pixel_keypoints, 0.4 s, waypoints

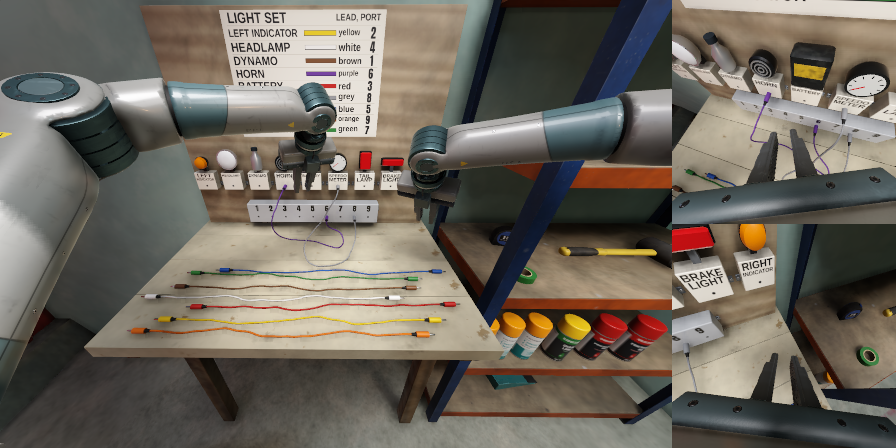R 255 -20 638, 31 46 84, 84 28 -46, 22. L -99 -109 658, -22 43 87, 92 -20 34, 23. Base. Camera 447, 0 -86 -51

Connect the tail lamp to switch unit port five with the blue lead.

R588467508593501482606512461 L434418478429460464416467440 B500500500
